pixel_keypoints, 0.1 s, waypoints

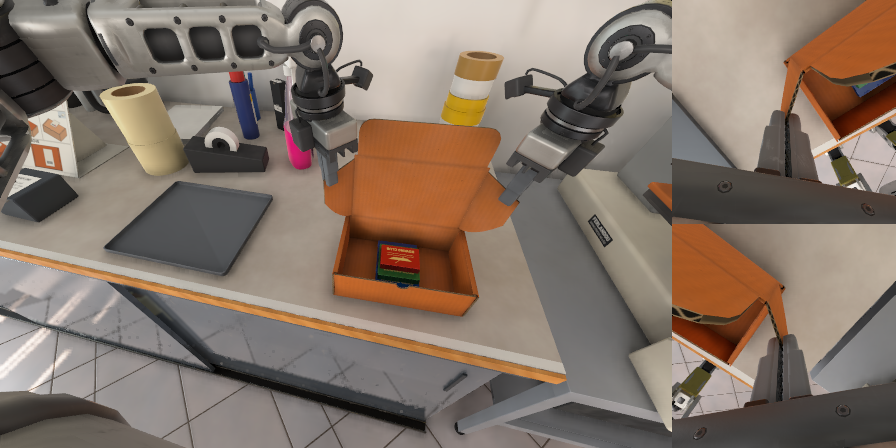R 278 -46 410, -4 61 79, 78 -47 41, 2. L -11 -82 445, 8 62 78, 52 64 -57, 2. Base. Head 14 46. Camera 459, 0 -70 -72

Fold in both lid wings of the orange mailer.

R715374472656466505665462489 L496349464506442496498437481 B500500500 E498500
